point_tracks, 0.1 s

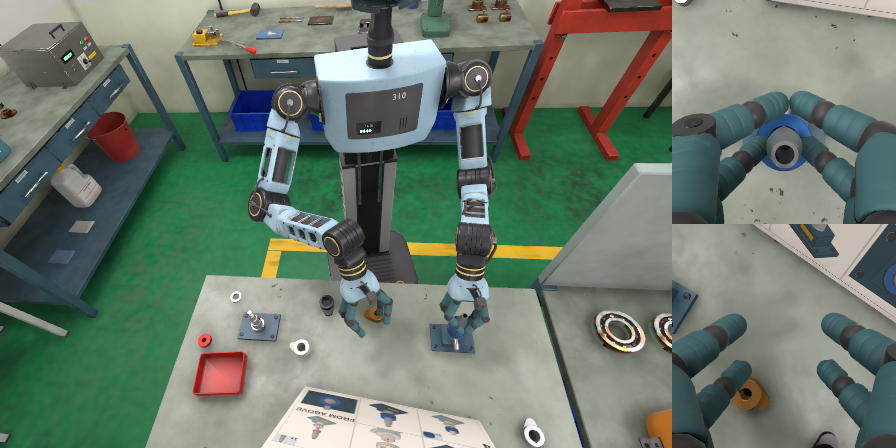R 80 226 780, 30 89 35, -90 38 -21, 47, tips 19 -32 131, 19 32 131, -19 32 131, -19 -32 131. L 300 237 789, 4 93 35, -100 1 9, 0, tips 19 11 128, 19 -5 127, -19 -18 131, -19 18 131. Base. Camera 923, -7 -60 -79
0: (355.3, 277.4, 0.737)
1: (382.1, 313.9, 0.787)
2: (356.6, 326.7, 0.773)
3: (0.019, -0.032, 0.131)
4: (0.019, 0.032, 0.131)
5: (-0.019, 0.032, 0.131)
6: (-0.019, -0.032, 0.131)
10: (467.7, 279.1, 0.746)
11: (458.1, 323.7, 0.790)
12: (466.9, 323.9, 0.788)
13: (0.019, 0.011, 0.128)
14: (0.019, -0.005, 0.127)
15: (-0.019, -0.018, 0.131)
16: (-0.019, 0.018, 0.131)
base: (0.000, 0.000, 0.000)

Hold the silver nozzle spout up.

0: (355.2, 277.3, 0.738)
1: (381.9, 313.8, 0.787)
2: (356.4, 326.6, 0.773)
10: (468.0, 278.1, 0.743)
11: (458.4, 322.9, 0.786)
12: (467.2, 323.1, 0.784)
13: (0.019, 0.011, 0.129)
15: (-0.019, -0.005, 0.126)
16: (-0.019, 0.005, 0.127)
